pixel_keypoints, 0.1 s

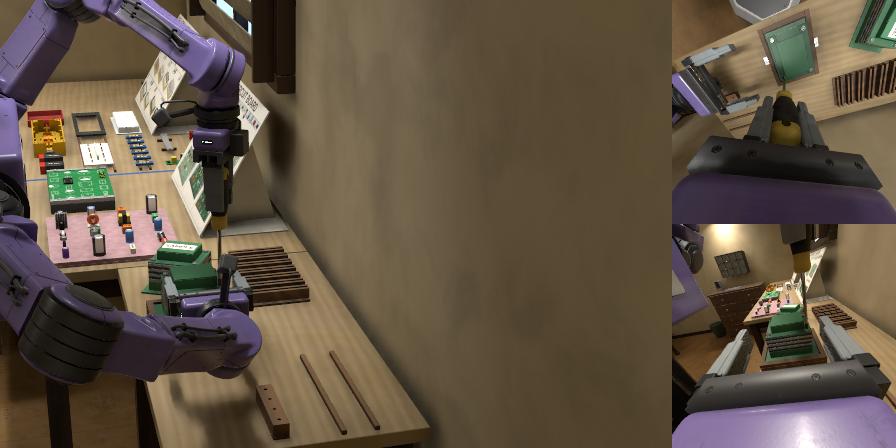R -205 94 1665, -27 -34 90, 96 -8 26, 94. L -184 -38 1707, -2 94 35, 23 -34 91, 32. Base. Camera 1591, 2 -94 -35

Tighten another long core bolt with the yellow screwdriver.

R381638500 L380339497384447489381452505 B500500500
